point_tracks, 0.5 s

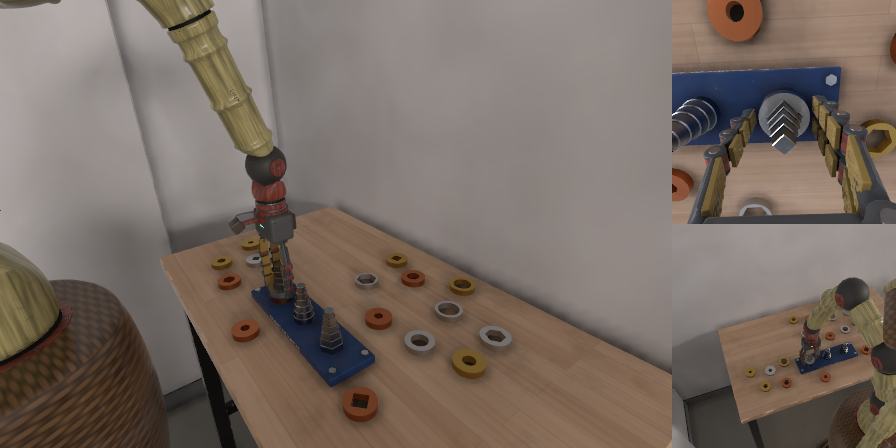R -127 135 892, 5 92 40, -56 -31 77, 66. Base. Camera 533, -6 -91 -41
0: (273.9, 234.5, 0.844)
1: (288.6, 290.1, 0.858)
2: (271.6, 274.1, 0.925)
base: (0.000, 0.000, 0.000)

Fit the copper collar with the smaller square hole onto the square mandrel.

0: (272.1, 206.7, 0.798)
1: (289.2, 266.7, 0.809)
2: (269.3, 250.2, 0.883)
